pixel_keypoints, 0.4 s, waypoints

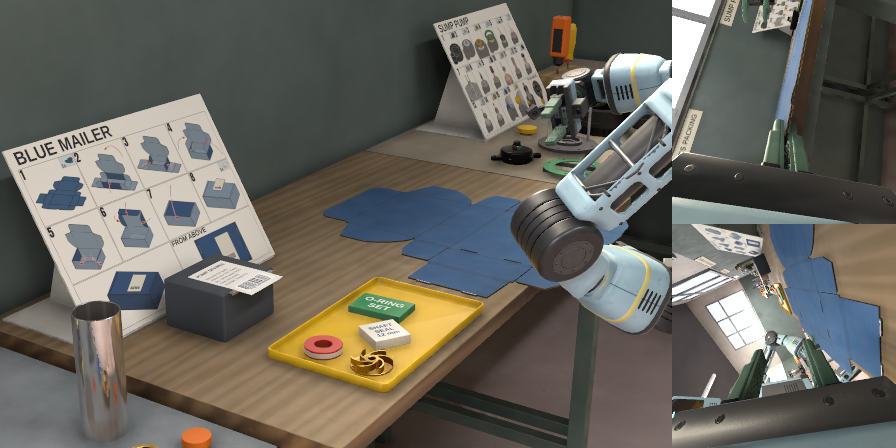R 424 -191 2047, -46 47 -75, 24 88 41, 48. L 408 60 1743, -43 -31 85, 1 94 35, 3. Base. Camera 1436, 0 -94 -34

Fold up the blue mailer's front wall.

R728320500 L785575495740540495741527496
